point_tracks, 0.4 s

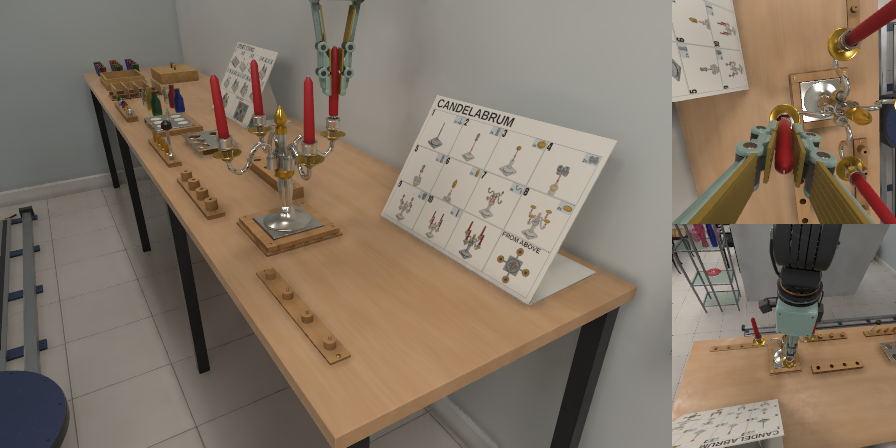R -4 -294 1020, -2 90 44, -96 10 -25, 18. Base. Camera 507, -2 -89 -45
0: (334.4, 19.9, 0.968)
1: (341.7, 81.9, 1.025)
2: (324.3, 82.3, 1.016)
base: (0.000, 0.000, 0.000)

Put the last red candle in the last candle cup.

0: (333.7, 29.8, 0.976)
1: (337.0, 90.8, 1.031)
2: (327.8, 91.1, 1.026)
